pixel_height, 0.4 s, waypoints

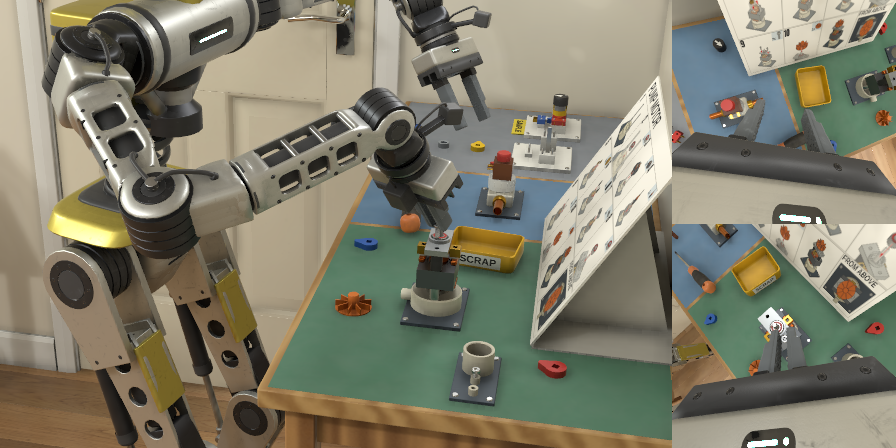R 143 601 1327, 39 82 42, 74 0 -67, 10. L 222 568 1648, 40 84 -37, -68 0 -73, 52. Base. Camera 753, 0 42 91, 100 -1 0

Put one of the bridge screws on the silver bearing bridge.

R437220149500500500490 L470116186501500501500 B500500500
